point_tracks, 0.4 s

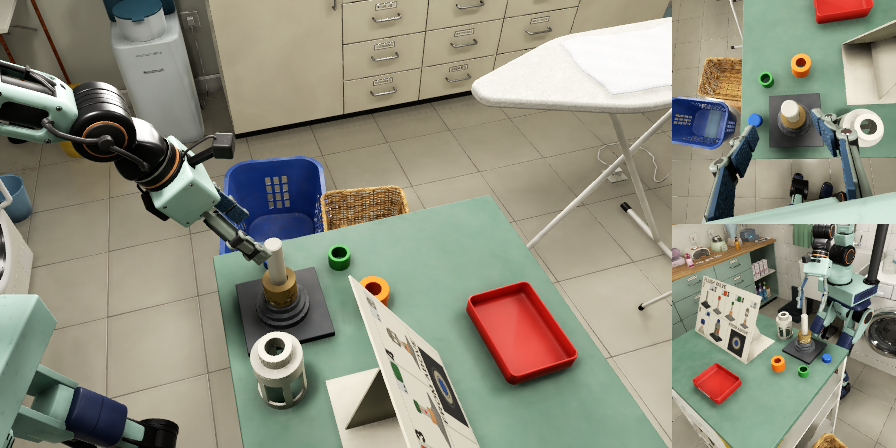R -134 13 799, 44 44 78, 46 64 -62, 80. Camera 1652, -2 -69 -73
0: (194.1, 192.7, 0.705)
1: (234.2, 210.6, 0.830)
2: (258.1, 254.2, 0.768)

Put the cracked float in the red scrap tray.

0: (180.7, 236.4, 0.732)
1: (230.6, 241.0, 0.854)
2: (251.4, 286.6, 0.791)
